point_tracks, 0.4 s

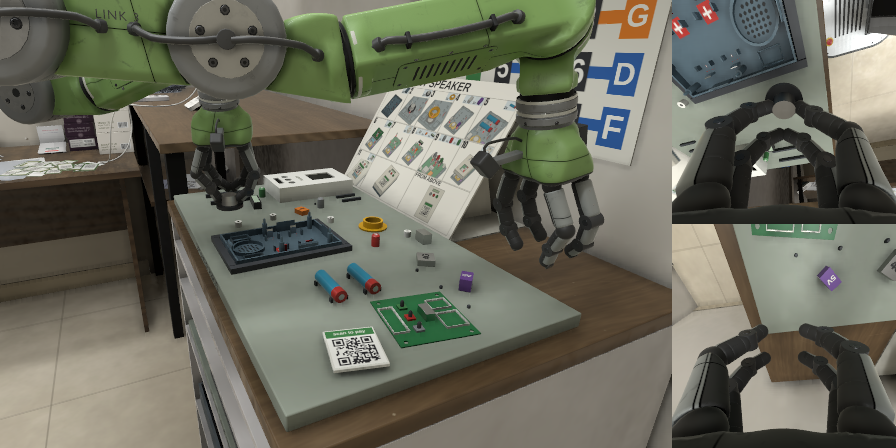R 252 23 550, 18 89 42, -34 -34 87, 34, tips 18 -25 147, 18 25 147, -18 25 147, -18 -25 147. L -182 -59 774, -3 83 56, -99 3 -10, 19, tips 18 17 146, 18 -18 146, -18 -5 145, -18 5 145. Base. Camera 1184, 1 -93 -36
0: (544.2, 147.0, 0.499)
1: (559.5, 250.6, 0.526)
2: (526.5, 233.7, 0.573)
3: (0.018, -0.025, 0.147)
4: (0.018, 0.025, 0.147)
5: (-0.018, 0.025, 0.147)
6: (-0.018, -0.025, 0.147)
10: (221.0, 122.0, 0.706)
11: (217.0, 189.1, 0.772)
12: (240.4, 188.5, 0.776)
13: (0.018, 0.017, 0.146)
14: (0.018, -0.018, 0.146)
15: (-0.018, -0.005, 0.145)
16: (-0.018, 0.005, 0.145)
base: (0.000, 0.000, 0.000)

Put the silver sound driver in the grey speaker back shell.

0: (544.7, 147.4, 0.499)
1: (560.1, 251.1, 0.526)
2: (526.8, 234.0, 0.573)
10: (234.9, 134.7, 0.647)
11: (241.1, 205.5, 0.717)
12: (255.2, 207.0, 0.710)
13: (0.018, 0.001, 0.139)
14: (0.018, 0.006, 0.136)
15: (-0.018, 0.016, 0.133)
16: (-0.018, -0.016, 0.133)
